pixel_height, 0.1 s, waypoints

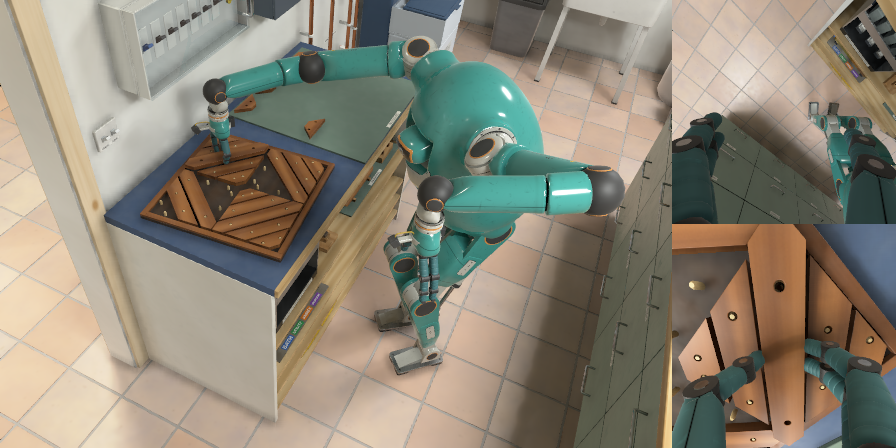R -283 1165 1421, 1 100 3, -43 -2 90, 38, tips 0 -28 145, 12 27 147, -12 27 147. L 241 985 828, 0 100 1, -26 -1 97, 126, tips 0 75 145, 12 -74 147, -12 -74 147. Base. Camera 1209, 4 71 70, 100 -6 0

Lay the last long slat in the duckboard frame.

R222154043500500501486t500501500i500499500m500499500 L415269225499500500500 B500500500
